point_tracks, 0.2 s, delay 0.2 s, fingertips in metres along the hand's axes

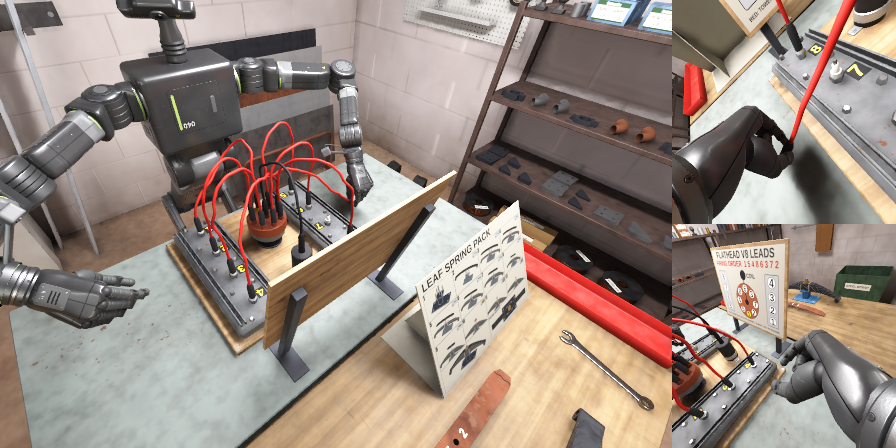R -369 116 586, 31 12 94, 87 35 -34, 14, tips 15 27 125, 15 68 125, 6 43 74, -10 41 66, -21 39 59. L 55 -79 1118, -18 66 73, -52 -70 50, 2, tips 14 -35 123, 16 -59 124, 7 -44 63, -10 -42 57, -22 -41 51. Base. Camera 764, 5 -73 -68
0: (60.3, 291.7, 0.473)
1: (127.7, 282.7, 0.592)
2: (140.0, 290.4, 0.580)
3 thumb: (0.015, 0.027, 0.125)
4 index: (0.015, 0.068, 0.125)
5 middle: (0.006, 0.043, 0.074)
6 ring: (-0.010, 0.041, 0.066)
7 little: (-0.021, 0.039, 0.059)
10: (358.5, 173.9, 1.029)
11: (349.0, 198.2, 1.123)
12: (352.4, 202.4, 1.112)
13 thumb: (0.014, -0.035, 0.123)
14 index: (0.016, -0.059, 0.124)
15 middle: (0.007, -0.044, 0.063)
16 ring: (-0.010, -0.042, 0.057)
17 little: (-0.022, -0.041, 0.051)
base: (0.000, 0.000, 0.000)

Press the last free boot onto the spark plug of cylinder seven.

0: (60.2, 291.8, 0.473)
1: (127.7, 282.8, 0.592)
2: (139.8, 290.4, 0.580)
5 middle: (0.006, 0.044, 0.074)
10: (359.1, 173.3, 1.028)
11: (349.6, 197.9, 1.121)
12: (352.7, 201.7, 1.111)
13 thumb: (0.020, -0.066, 0.108)
14 index: (0.022, -0.028, 0.107)
15 middle: (0.007, -0.045, 0.063)
16 ring: (-0.010, -0.042, 0.056)
17 little: (-0.021, -0.041, 0.051)
